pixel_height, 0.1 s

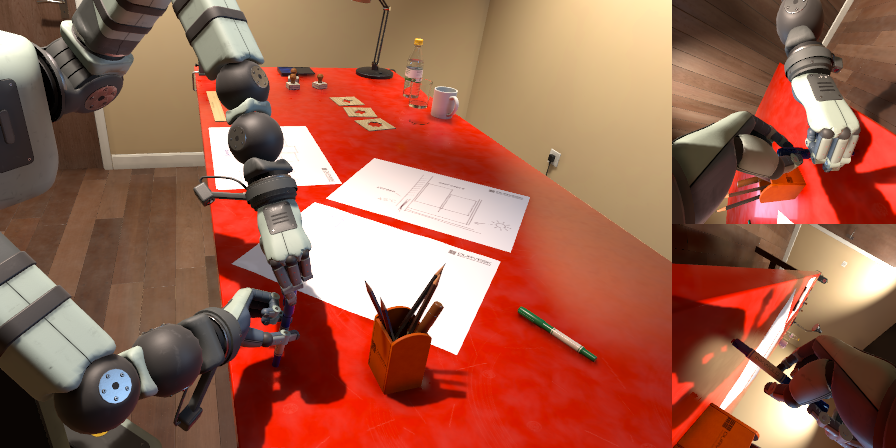R -31 458 513, 85 40 33, -35 -3 94, 8, tips 13 24 104, 13 54 105, 5 36 62, -9 34 55. L -30 400 512, 22 97 -1, -29 7 96, 2, tips 15 -29 104, 13 -50 105, 6 -38 52, -8 -37 46. Camera 525, 4 50 87, 100 -7 0

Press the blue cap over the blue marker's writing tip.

R287325068500500500507t500495500i500505500m500500500r500500500 L289292125500500500498t500489497i502510497m500500500r500500500
